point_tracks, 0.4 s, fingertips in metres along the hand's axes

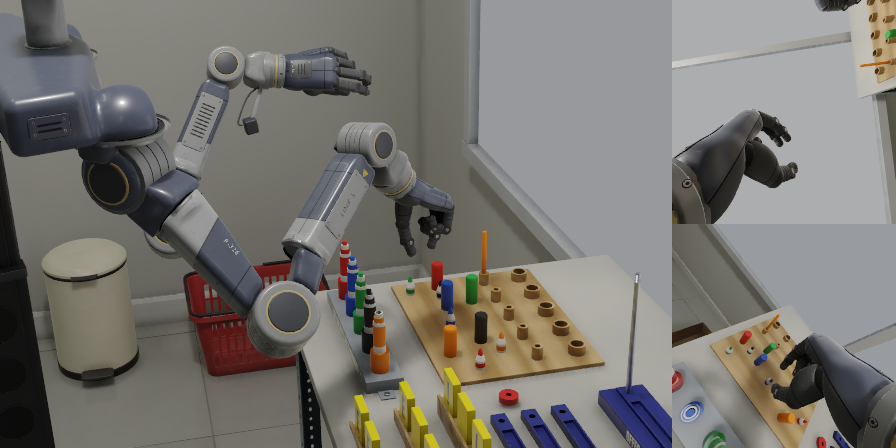R 139 34 1771, 4 90 43, 83 -27 49, 13, tips 15 27 124, 15 67 126, 6 43 72, -10 40 64, -22 39 57. L 32 -244 1972, 71 11 70, -71 8 70, 33, tips 15 -22 124, 24 -71 125, 6 -71 125, -10 -40 66, -21 -39 59. Base. Camera 905, -4 -91 -41
0: (420.1, 175.5, 1.720)
1: (412.6, 246.5, 1.763)
2: (428.8, 240.8, 1.779)
3 thumb: (0.015, 0.027, 0.124)
4 index: (0.015, 0.067, 0.126)
5 middle: (0.006, 0.043, 0.072)
6 ring: (-0.010, 0.040, 0.064)
7 little: (-0.022, 0.039, 0.057)
10: (304.7, 74.2, 1.888)
11: (342.3, 90.4, 1.991)
12: (363.5, 85.3, 1.954)
13 thumb: (0.015, -0.022, 0.124)
14 index: (0.024, -0.071, 0.125)
15 middle: (0.006, -0.071, 0.125)
16 ring: (-0.010, -0.040, 0.066)
17 little: (-0.021, -0.039, 0.059)
base: (0.000, 0.000, 0.000)

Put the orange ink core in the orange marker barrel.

0: (457.3, 162.6, 1.793)
1: (448.6, 231.2, 1.835)
2: (465.0, 226.3, 1.850)
3 thumb: (0.016, 0.027, 0.125)
4 index: (0.015, 0.066, 0.126)
5 middle: (0.006, 0.043, 0.074)
6 ring: (-0.010, 0.040, 0.066)
7 little: (-0.022, 0.039, 0.059)
10: (304.7, 74.2, 1.888)
11: (342.3, 90.3, 1.991)
12: (363.5, 85.3, 1.953)
14 index: (0.024, -0.070, 0.125)
16 ring: (-0.010, -0.040, 0.067)
17 little: (-0.021, -0.039, 0.060)
